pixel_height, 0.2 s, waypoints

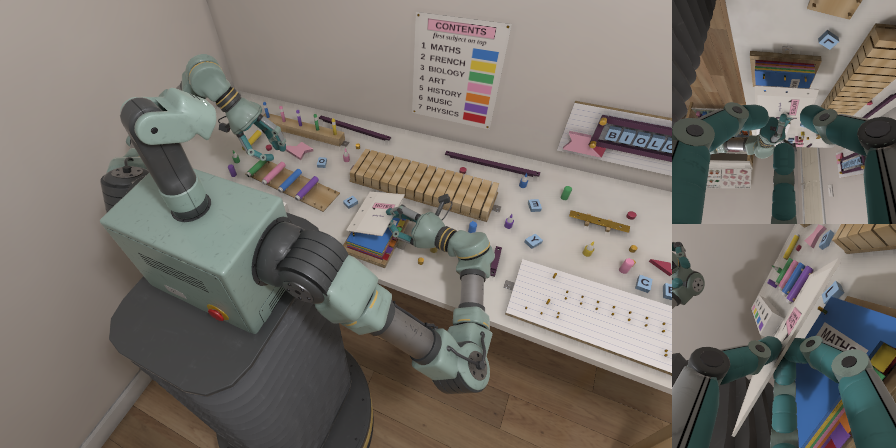R 55 883 742, -75 15 65, 15 99 -6, 0, tips 0 -10 146, 6 4 146, -5 4 146. L -233 724 858, 54 82 -21, -6 29 96, 29, tips 0 23 147, 19 -11 147, -20 -11 147. Base. Camera 996, -8 77 63, 99 10 0

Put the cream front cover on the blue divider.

R389222088502500504499t500508496i491494494m510493493 L274148272500500500501t500500500i500500500m500500500 B500500500
